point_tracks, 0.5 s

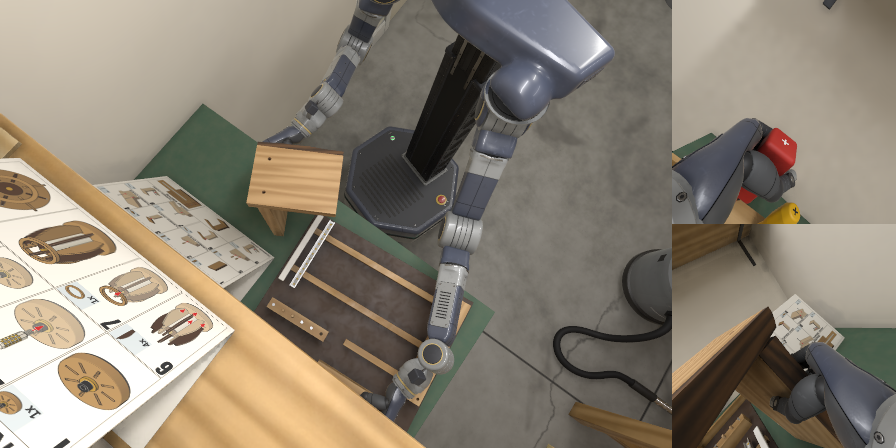R -158 -116 1094, -9 99 9, -100 -9 -2, 22, tips 15 25 125, 22 62 125, 4 62 125, -12 61 122, -28 59 109. L 20 418 935, -97 12 22, -7 -97 24, 10, tips 16 -28 122, 21 -58 123, 5 -48 122, -12 -53 121, -27 -71 109. Base. Camera 2103, 0 -24 -97
0: (276.5, 129.2, 1.084)
1: (280.9, 178.0, 1.095)
2: (264.3, 176.4, 1.094)
3: (0.015, 0.025, 0.125)
4: (0.022, 0.062, 0.125)
5: (0.004, 0.062, 0.125)
6: (-0.012, 0.061, 0.122)
7: (-0.028, 0.059, 0.109)
10: (399.7, 415.0, 0.909)
11: (343.6, 409.0, 0.938)
12: (344.6, 424.0, 0.931)
13: (0.016, -0.028, 0.122)
14: (0.021, -0.058, 0.123)
15: (0.005, -0.048, 0.122)
16: (-0.012, -0.053, 0.121)
17: (-0.027, -0.071, 0.109)
base: (0.000, 0.000, 0.000)

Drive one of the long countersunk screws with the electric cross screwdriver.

0: (276.5, 128.8, 1.083)
1: (277.9, 177.3, 1.094)
2: (267.4, 176.3, 1.093)
3: (0.022, 0.064, 0.109)
4: (0.020, 0.043, 0.118)
5: (0.005, 0.055, 0.122)
6: (-0.013, 0.057, 0.121)
7: (-0.027, 0.056, 0.108)
10: (402.6, 418.6, 0.870)
11: (344.1, 414.8, 0.898)
12: (344.9, 425.2, 0.894)
13: (0.017, -0.051, 0.115)
14: (0.021, -0.048, 0.120)
15: (0.005, -0.046, 0.122)
16: (-0.012, -0.049, 0.119)
17: (-0.027, -0.068, 0.109)
